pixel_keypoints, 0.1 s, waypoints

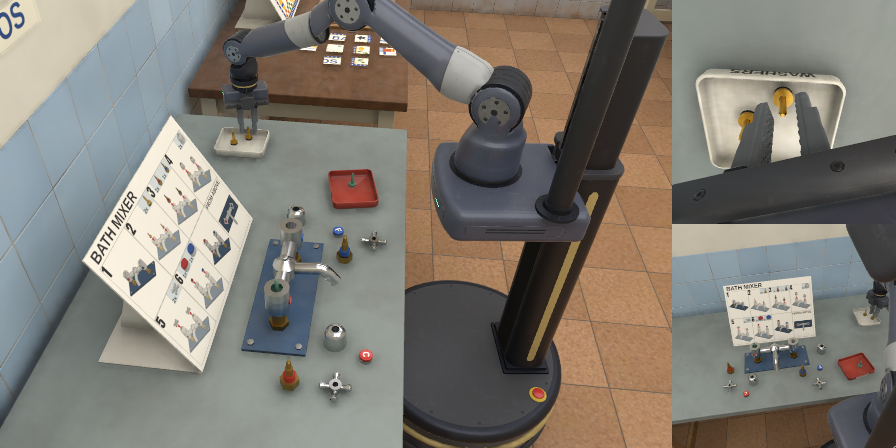R -235 -260 1601, -2 75 66, 97 -15 20, 22. Base. Camera 1732, 2 -75 -66

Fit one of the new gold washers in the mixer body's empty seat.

R409295500404356500420354500 B500500500
